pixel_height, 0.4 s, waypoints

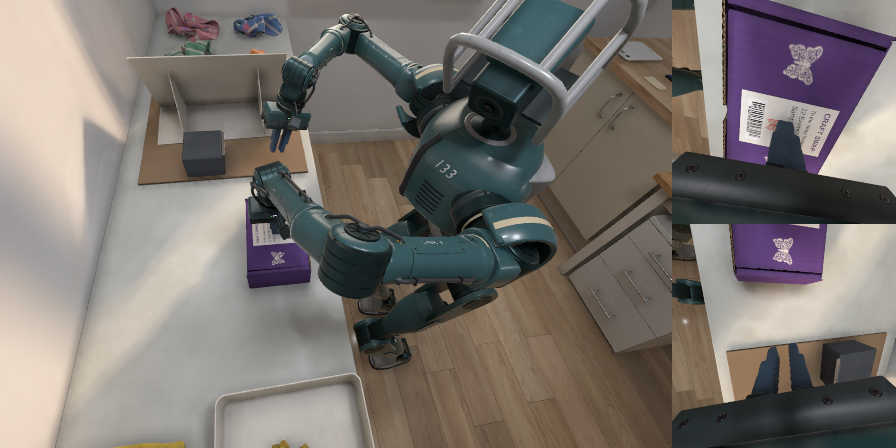R -92 651 707, -25 96 -12, -88 -28 -39, 14. L -79 728 494, -2 99 11, -99 0 -16, 0. Base. Camera 815, 8 81 58, 99 -10 0

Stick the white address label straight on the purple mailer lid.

R277146162501500500500 L276228089500500499501 B500500500
